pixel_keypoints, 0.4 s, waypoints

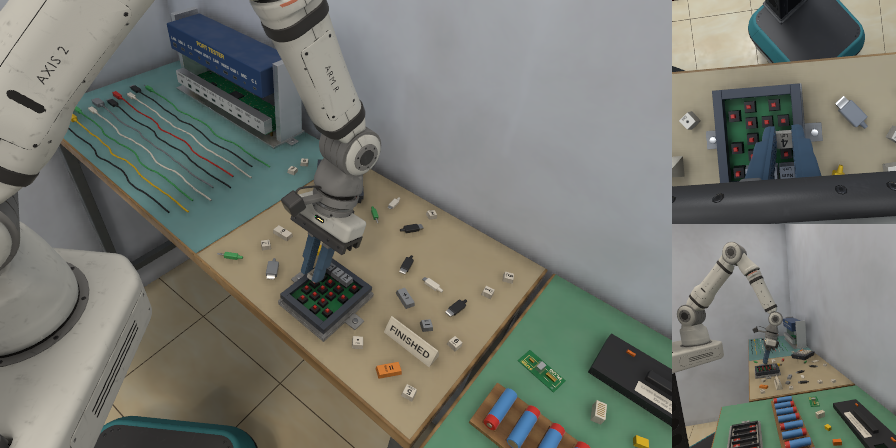R -38 76 782, -26 84 47, -74 -49 47, 15. Base. Camera 1479, 4 -72 -69

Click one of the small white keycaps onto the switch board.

R495481509483580509470565506 B500500500
